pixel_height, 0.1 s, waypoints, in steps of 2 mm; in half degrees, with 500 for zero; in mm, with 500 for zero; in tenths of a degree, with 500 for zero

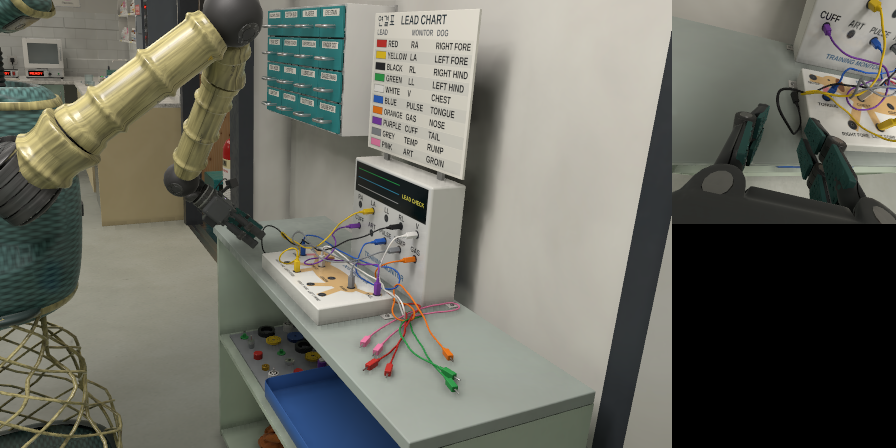R -196 492 1518, 75 64 17, 23 -1 -97, 49. Base. Camera 1328, 1 29 96, 100 -4 0

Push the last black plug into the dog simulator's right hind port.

R256235415499499500497 B500500500
